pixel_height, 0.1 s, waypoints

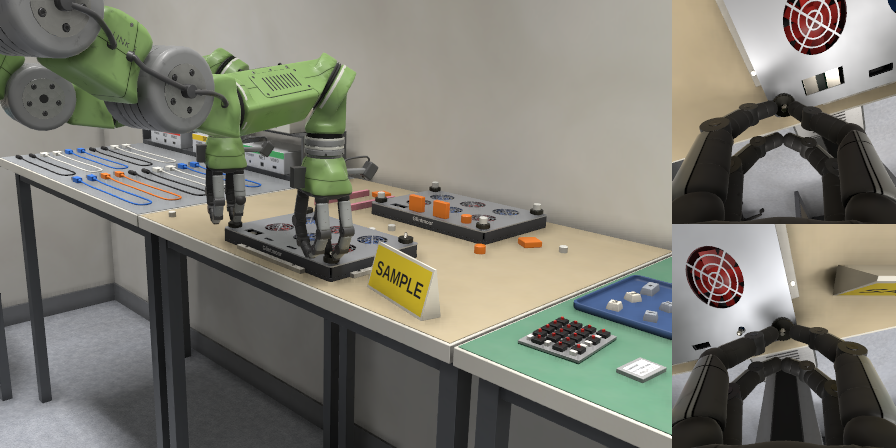R -19 335 1083, -2 100 -1, 47 0 -88, 10, tips 17 -13 144, 18 14 145, -18 3 141, -18 -10 142. L -197 336 1287, -1 100 0, 34 1 -94, 10, tips 19 11 145, 18 -15 145, -18 -7 143, -18 7 143. Base. Camera 382, 0 26 97, 100 -1 0

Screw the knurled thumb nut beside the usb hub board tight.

R321251045499503500490t501507497i500487495m500498499r500505498 L224217044499501501490t500499500i500506498m500498501r500503501 B500500500
